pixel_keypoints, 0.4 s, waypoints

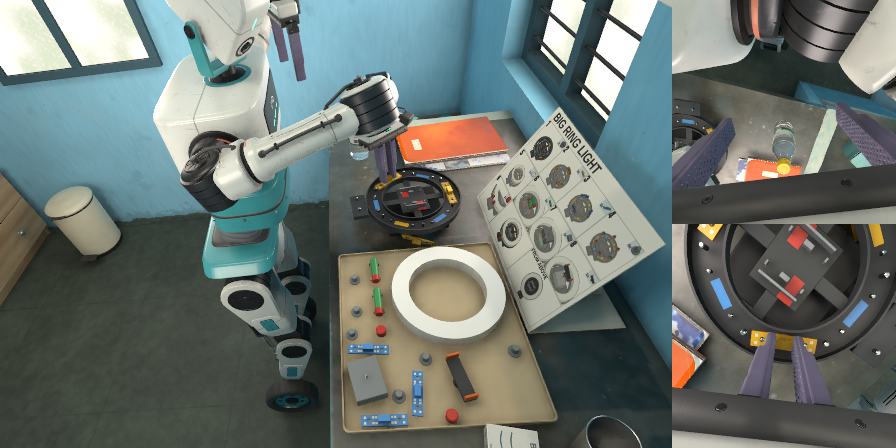R 146 -135 1116, 18 75 63, -80 49 -35, 21. L -117 -420 1055, 12 69 71, -40 -62 67, 128. Base. Camera 789, -11 -69 -71

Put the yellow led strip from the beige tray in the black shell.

R546370500558420502543434498 L446192500 B500500500
